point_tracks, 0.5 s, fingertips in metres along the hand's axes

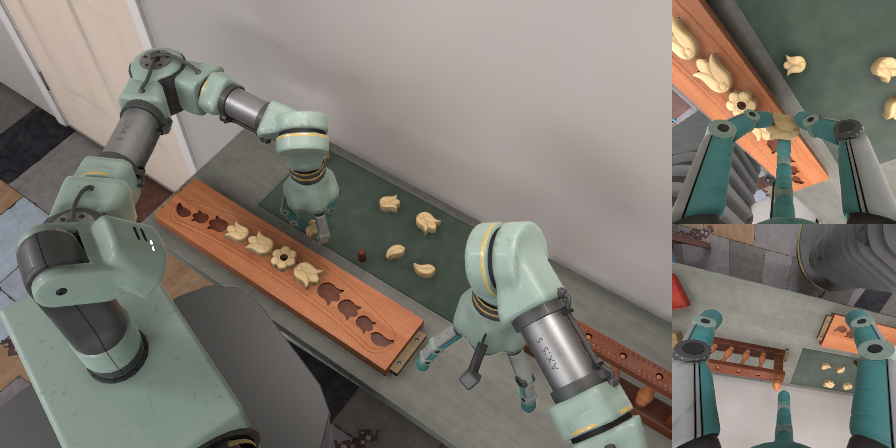R 198 176 946, 7 58 81, -57 -64 51, 142, tips 0 -82 147, 71 41 147, -71 41 147. L -35 2 1277, 7 58 81, 65 -65 41, 29, tips 0 23 146, 20 -11 146, -19 -11 147. Base. Camera 1134, -7 -58 -81
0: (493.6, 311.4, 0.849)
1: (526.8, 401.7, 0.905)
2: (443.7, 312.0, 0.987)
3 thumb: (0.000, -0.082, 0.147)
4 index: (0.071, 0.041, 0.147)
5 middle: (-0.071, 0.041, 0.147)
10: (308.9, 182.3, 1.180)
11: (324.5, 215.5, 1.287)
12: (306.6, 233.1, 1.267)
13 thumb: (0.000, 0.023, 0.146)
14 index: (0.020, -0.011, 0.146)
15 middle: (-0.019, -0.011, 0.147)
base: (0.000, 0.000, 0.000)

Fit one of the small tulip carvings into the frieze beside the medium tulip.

0: (493.4, 311.3, 0.849)
1: (526.6, 401.5, 0.905)
2: (443.5, 311.8, 0.987)
10: (243.0, 167.7, 1.209)
11: (262.5, 206.1, 1.310)
12: (245.9, 213.8, 1.302)
13 thumb: (0.000, 0.019, 0.145)
14 index: (0.015, -0.009, 0.144)
15 middle: (-0.014, -0.008, 0.144)
